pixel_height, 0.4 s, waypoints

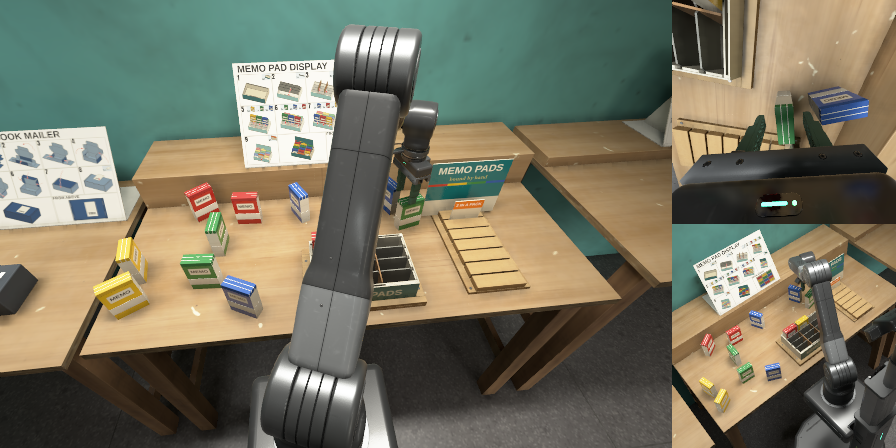R 198 565 704, 0 100 0, -38 0 92, 54. Base. Head -6 44. Camera 698, 0 70 72, 100 0 0

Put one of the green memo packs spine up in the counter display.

R412190133500500500500 B500500500 E500500
